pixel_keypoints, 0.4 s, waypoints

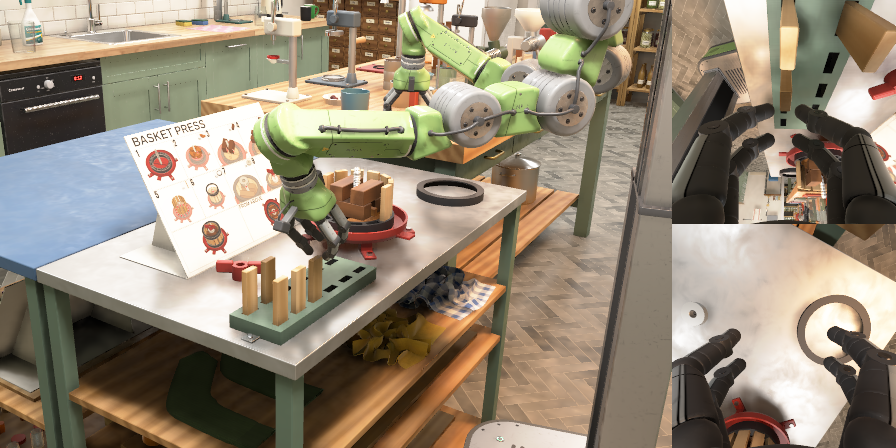R 190 -269 1950, -1 85 53, 99 6 -8, 89, tips 19 -52 147, 18 53 147, -18 53 147, -18 -52 147. L -24 36 1324, 22 70 68, -85 -21 49, 20, tips 18 18 146, 18 -18 146, -18 -18 146, -18 17 147. Base. Camera 630, 2 -93 -36

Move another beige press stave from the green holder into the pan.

R574280500551344500592347500t500500500i500500500m500500500r500500500 L469466503478536501493541504t500494500i500505500m500505500r500493500 B500500500
